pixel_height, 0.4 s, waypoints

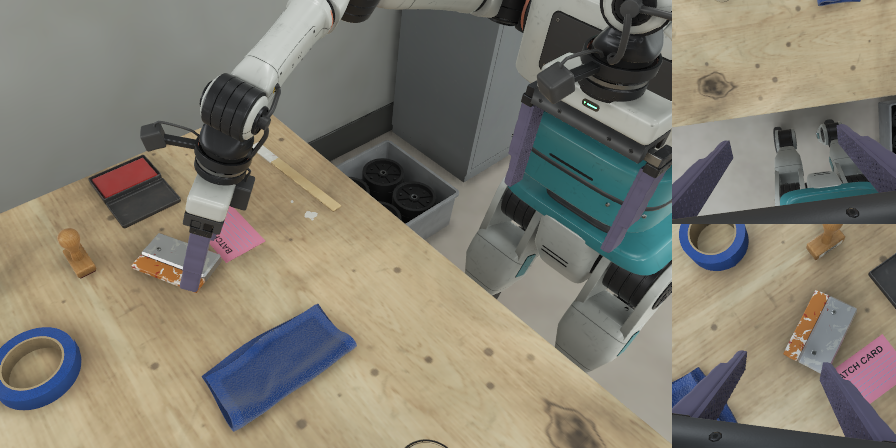R -192 632 539, -30 95 -4, 8 7 99, 90. L 269 481 491, 0 100 0, -62 0 78, 128. Camera 720, 0 72 69, 100 0 0

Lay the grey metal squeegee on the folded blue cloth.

R171236070510536507514 L561204238
